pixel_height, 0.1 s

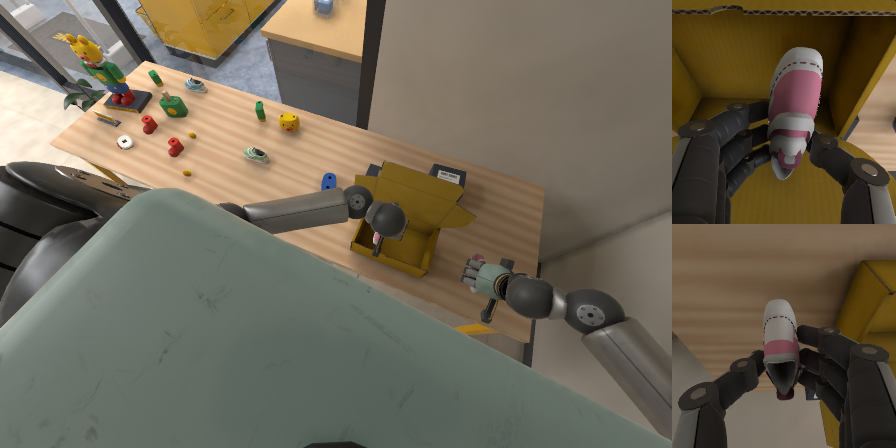R 390 699 177, 14 90 41, -95 0 33, 25, tips 0 -23 145, 23 19 146, 0 20 146, -23 18 146. L 157 721 340, 19 90 39, -89 0 46, 22, tips 0 23 145, 23 -19 146, 0 -17 146, -23 -15 146. Base. Camera 849, 0 91 42, 100 0 0

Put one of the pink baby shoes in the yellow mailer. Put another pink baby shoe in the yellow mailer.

R479273151500500500485t500511497i500495498m500491497r500498500 L386223122500500500485t500489497i500506498m500507497r500505498 B500500500
